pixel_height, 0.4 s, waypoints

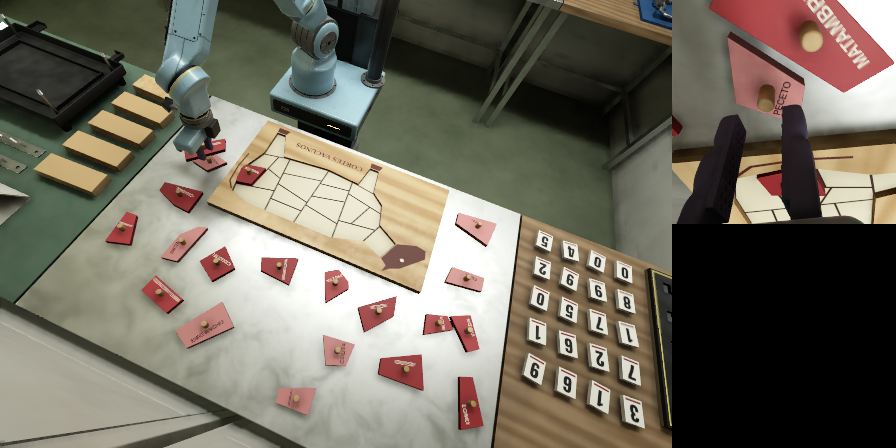R -260 642 560, 0 100 0, 31 0 95, 25. Base. Camera 697, 9 87 48, 99 -10 0

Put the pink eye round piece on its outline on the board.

R209154030499500501500
